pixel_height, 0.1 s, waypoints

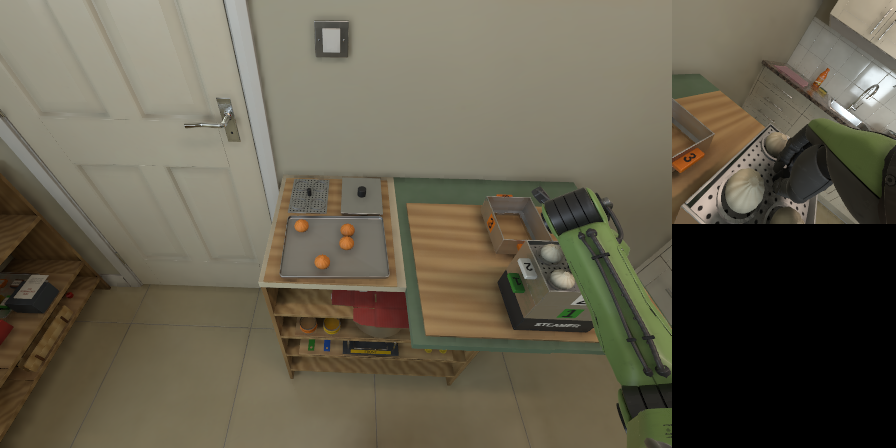R 497 550 389, 12 99 3, 99 -12 10, 6, tips 15 37 125, 24 58 125, 6 57 125, -10 42 57. Base. Camera 741, 0 74 67, 100 0 0

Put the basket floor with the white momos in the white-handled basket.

R574266176493500505494t501507498i499497499m500496498r500500501 B500500500
